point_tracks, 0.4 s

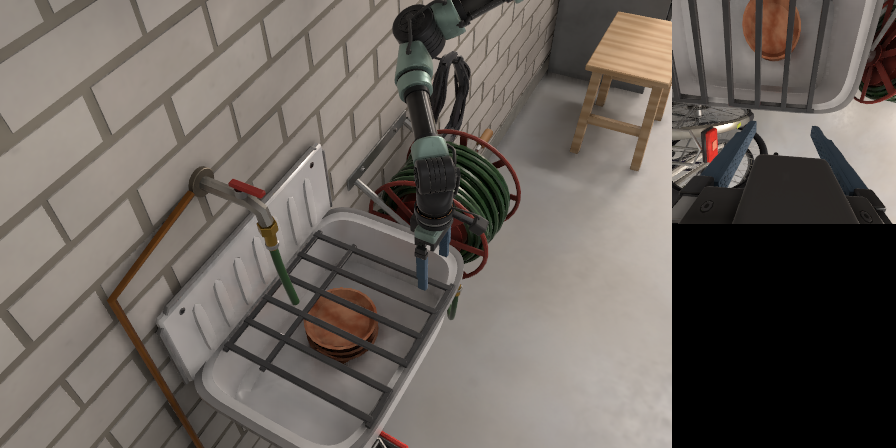R 187 83 1244, 10 67 73, 53 -66 53, 80. Camera 1303, -10 -67 -74
0: (433.3, 224.2, 1.156)
1: (420.8, 284.6, 1.217)
2: (444.1, 248.2, 1.270)

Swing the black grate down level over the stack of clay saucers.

done
